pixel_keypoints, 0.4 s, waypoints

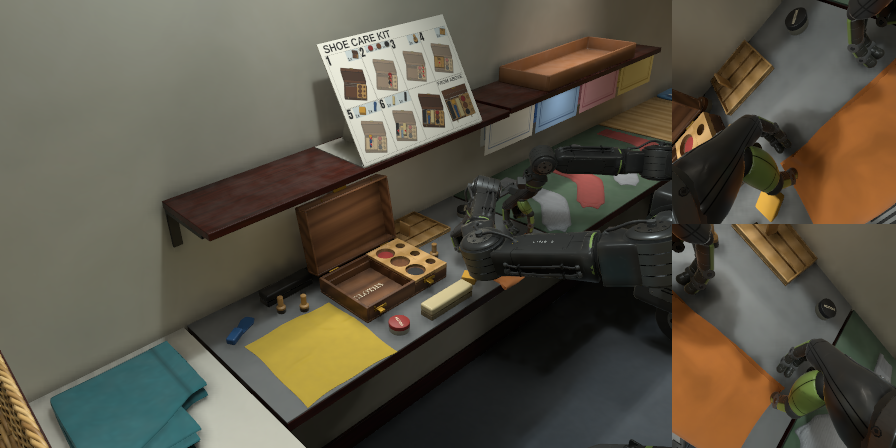R 536 16 1746, 31 92 25, -68 3 73, 30, tips 15 24 124, 24 69 125, 6 69 125, -10 41 66, -21 39 60. L 380 91 1631, 25 95 19, 47 6 -88, 30, tips 15 -24 124, 24 -70 125, 6 -69 125, -10 -41 66, -22 -39 60. Base. Camera 913, -6 -87 -48

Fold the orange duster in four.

R671446504690503502671504505t500500500i500501501m500501500r500500500l500500500 L626482504641547507630544502t500500500i500500500m500500500r500500500l500500500 B500500500
